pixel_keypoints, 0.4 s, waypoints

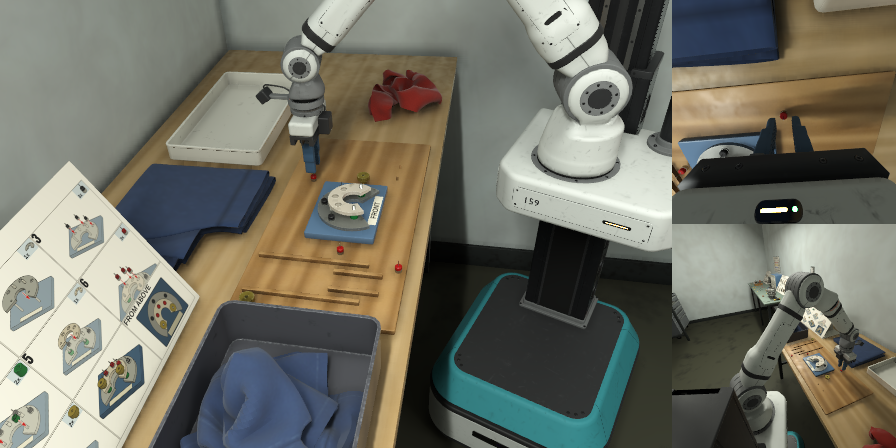R -48 -126 1246, 7 78 62, 22 -62 75, 22. Base. Camera 721, -6 -78 -62

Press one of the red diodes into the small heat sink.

R470347513 B500500500
